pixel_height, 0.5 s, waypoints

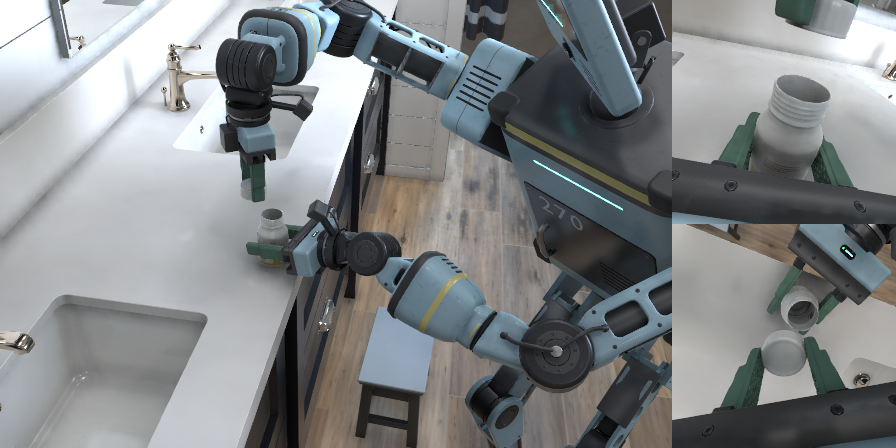R -122 609 984, 0 100 0, 38 0 -92, 43. L -109 711 976, -88 20 43, 43 0 90, 49. Camera 748, 1 57 82, 100 -2 0

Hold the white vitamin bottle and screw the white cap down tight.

R275185146500462500490 L262239037500500500490
